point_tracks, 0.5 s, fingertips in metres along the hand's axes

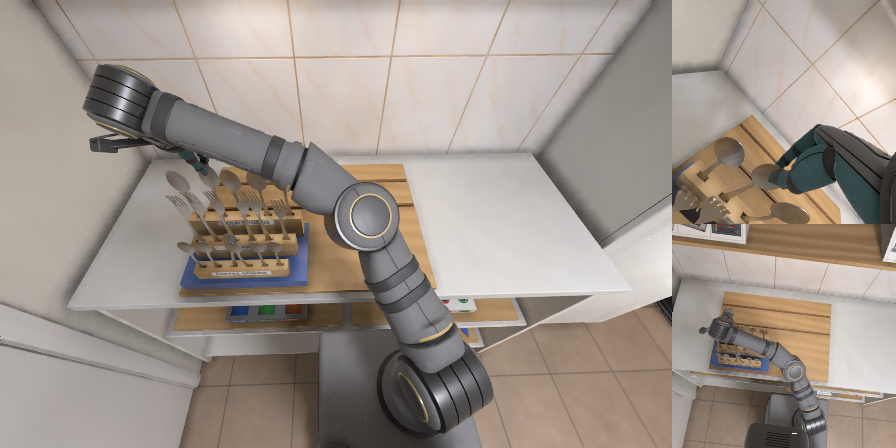R -259 -112 520, 0 60 80, -3 -80 60, 0, tips 13 33 105, 13 47 105, 5 37 62. Base. Head -2 53. Camera 595, 0 -60 -80
0: (173.6, 108.8, 0.424)
1: (202.1, 169.9, 0.514)
2: (204.8, 163.1, 0.526)
3 thumb: (0.013, 0.033, 0.105)
4 index: (0.013, 0.047, 0.105)
5 middle: (0.005, 0.037, 0.062)
base: (0.000, 0.000, 0.000)
head: (-0.034, 0.927)

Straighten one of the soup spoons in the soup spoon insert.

0: (168.3, 111.4, 0.414)
1: (200.0, 170.9, 0.509)
2: (202.6, 163.5, 0.520)
3 thumb: (0.014, 0.037, 0.104)
4 index: (0.014, 0.043, 0.105)
5 middle: (0.005, 0.037, 0.060)
